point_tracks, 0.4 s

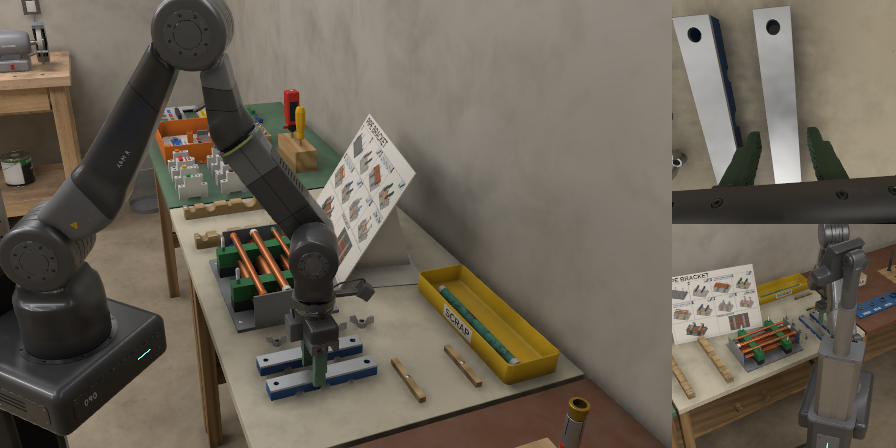R -38 246 1047, -2 89 45, 36 42 -83, 45. Base. Camera 724, 2 -89 -45
0: (312.8, 309.2, 0.993)
1: (306.4, 356.1, 1.074)
2: (319.2, 379.9, 1.020)
base: (0.000, 0.000, 0.000)

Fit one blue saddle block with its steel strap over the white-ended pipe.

0: (312.5, 314.3, 0.999)
1: (306.3, 360.6, 1.080)
2: (319.1, 384.5, 1.026)
